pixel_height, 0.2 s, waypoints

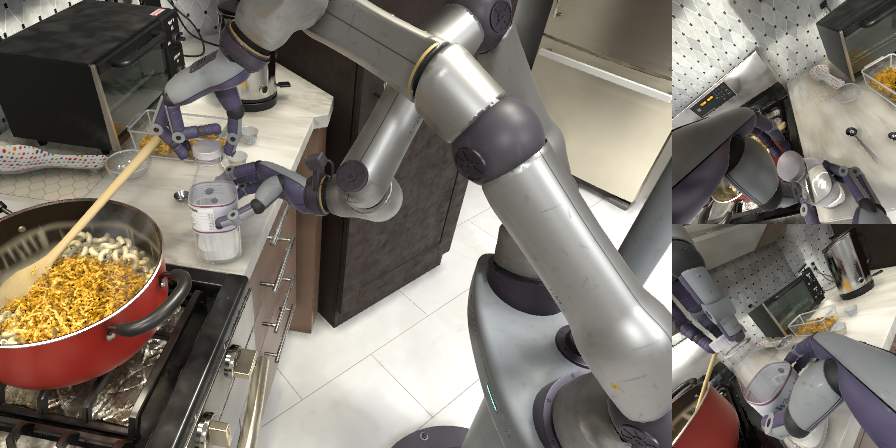R -158 485 625, -88 35 -33, -35 0 94, 62, tips 17 9 137, 26 88 138, 6 87 138, -15 84 134. L -166 374 617, 0 100 -1, 100 0 7, 47, tips 16 -19 137, 25 -83 137, 5 -83 137, -11 -31 88. Camera 579, 4 64 77, 100 -6 0

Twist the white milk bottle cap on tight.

R219204094500500500485t500514499i501493499m499494499r499498500 L205145206500500500501t500500500i500500500m500500500r500500500
